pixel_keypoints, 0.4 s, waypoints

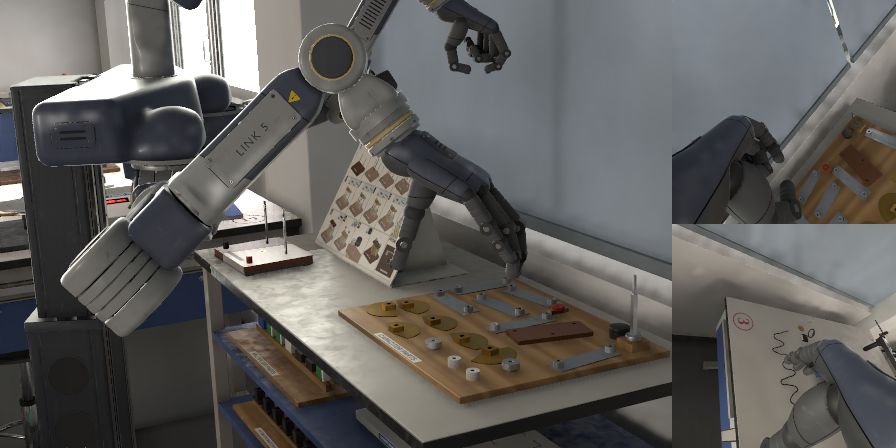R 122 37 1043, 5 97 24, 97 1 -24, 96, tips 15 -12 123, 21 106 124, 4 106 125, -13 107 122, -28 104 102. L 242 -254 1757, 5 97 22, -100 6 -4, 11, tips 17 -29 107, 18 -66 108, 6 -44 74, -10 -40 66, -21 -39 60. Base. Camera 651, -5 -97 -24

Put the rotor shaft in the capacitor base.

R616380499t500500500 L704247486698355475718353479m500500499r500500501l500500500 B500500500
